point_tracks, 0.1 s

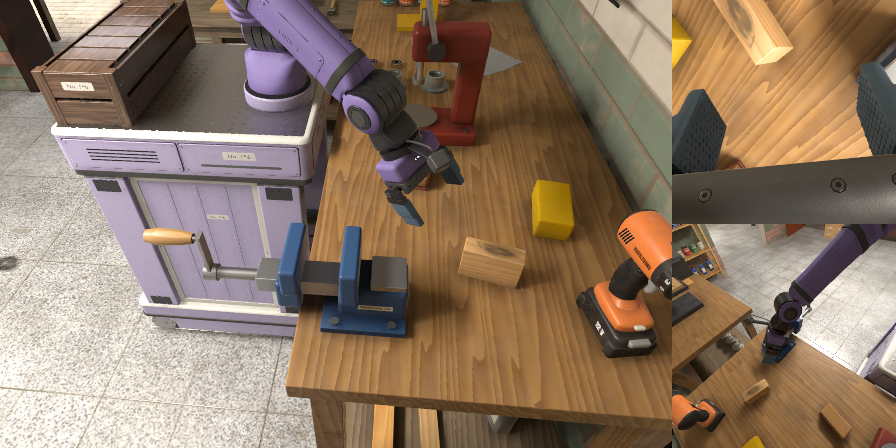R 161 -44 762, 55 73 41, -70 67 -26, 94. Camera 1584, -2 -72 -69
0: (396.2, 138.3, 0.713)
1: (453.2, 174.5, 0.777)
2: (409.4, 219.2, 0.747)

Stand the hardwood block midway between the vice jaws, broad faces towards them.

0: (426.8, 148.7, 0.729)
1: (474.2, 182.9, 0.805)
2: (445.7, 227.8, 0.752)
